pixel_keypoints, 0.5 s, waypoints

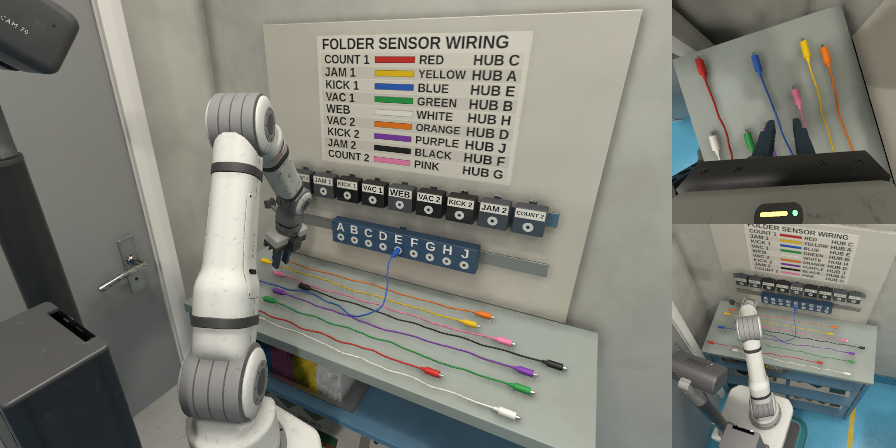R -154 104 1176, -23 76 61, 67 -34 66, 24. Base. Camera 671, -3 -90 -43

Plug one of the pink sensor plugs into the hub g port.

R451505559438558549447548552 B500500500
